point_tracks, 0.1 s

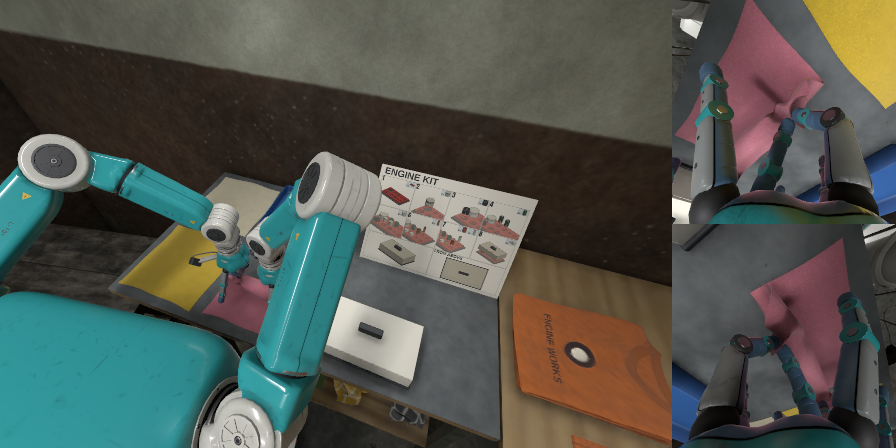R -153 174 811, -3 68 73, -100 -9 4, 0, tips 0 -15 122, 75 0 122, 0 -2 123, -78 0 121. L -264 143 839, -2 68 74, -91 -32 26, 0, tips 0 21 123, 82 0 119, 0 7 122, -75 0 122. Base. Camera 782, 3 -69 -72
0: (272.2, 261.6, 0.724)
1: (281.5, 288.5, 0.811)
2: (274.1, 287.8, 0.812)
3: (0.000, -0.015, 0.122)
4: (0.075, 0.000, 0.122)
5: (0.000, -0.002, 0.123)
6: (-0.078, 0.000, 0.121)
10: (229.5, 248.0, 0.750)
11: (236.4, 273.5, 0.841)
12: (242.6, 276.2, 0.836)
13: (0.000, 0.021, 0.123)
14: (0.082, 0.000, 0.119)
15: (0.000, 0.007, 0.122)
16: (-0.075, 0.000, 0.122)
base: (0.000, 0.000, 0.000)

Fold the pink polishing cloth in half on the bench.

0: (270.2, 268.3, 0.724)
1: (279.7, 294.4, 0.811)
2: (272.3, 293.7, 0.812)
3: (0.000, -0.006, 0.117)
5: (0.000, -0.017, 0.113)
10: (227.6, 254.4, 0.751)
11: (234.8, 279.3, 0.841)
12: (240.8, 281.9, 0.836)
13: (0.000, 0.011, 0.118)
14: (0.085, 0.000, 0.117)
15: (0.000, 0.020, 0.114)
